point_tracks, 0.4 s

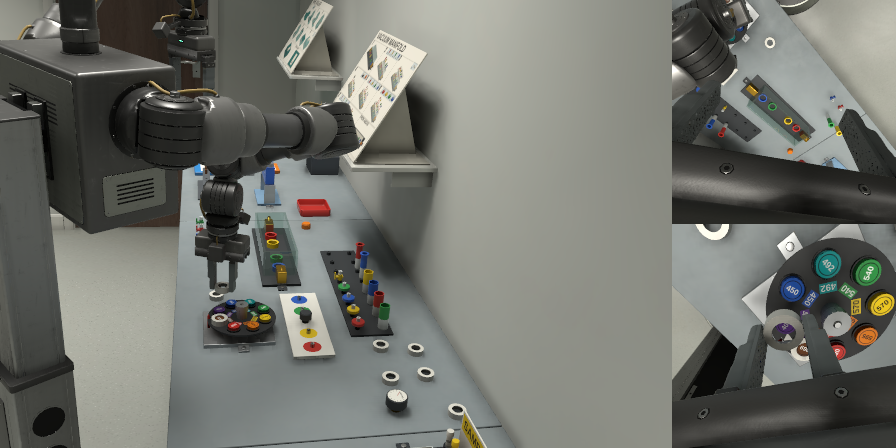R -254 135 1465, -7 92 40, 98 14 -15, 34. L -311 -286 1408, -7 92 39, -71 -32 63, 110. Base. Camera 808, 7 -92 -39
0: (221.7, 234.7, 1.418)
1: (210.3, 281.5, 1.469)
2: (233.1, 285.2, 1.461)
10: (190.0, 32.7, 1.362)
11: (174.2, 84.6, 1.449)
12: (208.4, 96.2, 1.367)
base: (0.000, 0.000, 0.000)

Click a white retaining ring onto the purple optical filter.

0: (217.9, 250.3, 1.414)
1: (208.8, 297.2, 1.464)
2: (227.4, 300.2, 1.458)
10: (190.2, 32.8, 1.363)
11: (174.4, 84.7, 1.450)
12: (208.6, 96.3, 1.368)
